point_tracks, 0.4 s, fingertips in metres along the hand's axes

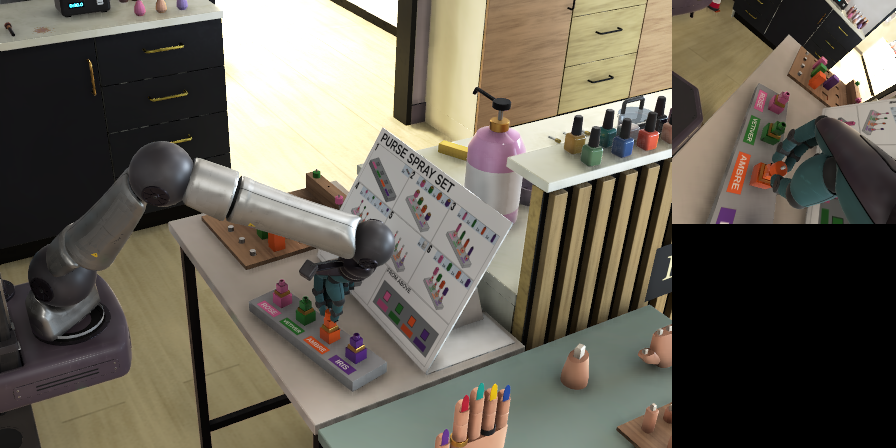R -9 161 1578, -1 86 51, -45 -46 76, 10, tips 15 34 124, 24 60 125, 6 59 124, -10 40 60, -21 40 55. Base. Camera 1033, 1 -86 -51
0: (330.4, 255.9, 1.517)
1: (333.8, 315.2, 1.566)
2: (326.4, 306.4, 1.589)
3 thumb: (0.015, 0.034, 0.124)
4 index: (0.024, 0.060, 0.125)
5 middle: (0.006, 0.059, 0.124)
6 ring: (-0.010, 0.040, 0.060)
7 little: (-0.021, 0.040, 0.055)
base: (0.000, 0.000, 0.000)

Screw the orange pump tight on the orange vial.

0: (330.0, 256.3, 1.516)
1: (328.3, 314.4, 1.569)
2: (330.6, 308.0, 1.585)
3 thumb: (0.017, 0.050, 0.119)
4 index: (0.022, 0.051, 0.122)
5 middle: (0.006, 0.053, 0.122)
6 ring: (-0.010, 0.041, 0.057)
7 little: (-0.021, 0.040, 0.052)
